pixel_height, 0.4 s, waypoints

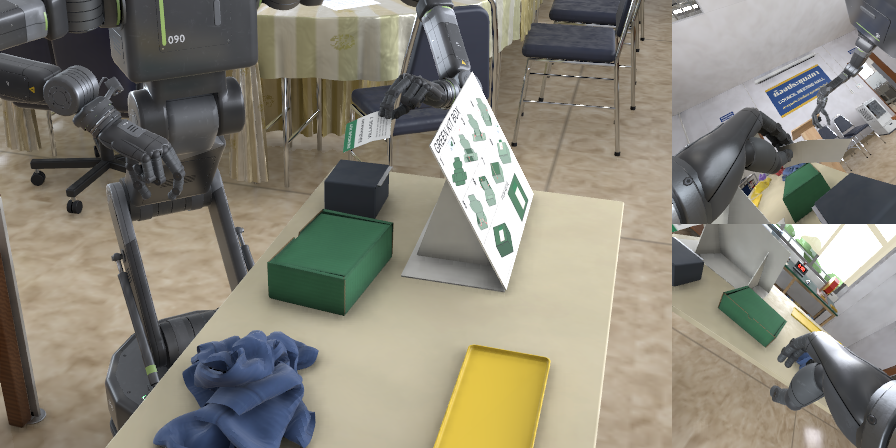R -306 685 1466, 17 98 -5, 95 -18 -27, 38, tips 15 20 124, 24 74 125, 6 73 125, -10 40 66, -22 39 60. L 105 671 1800, -62 47 -63, 34 88 33, 0, tips 15 -42 123, 24 -52 125, 6 -53 125, -10 -42 56, -22 -42 51. Base. Camera 869, 0 46 89, 100 0 0

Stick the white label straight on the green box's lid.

R159189184500500500499t500500500i500500500m500500500r500499499l500500500 L387114197500500500500t501488496i499507497m500504498r500500500l500500500 B501495505
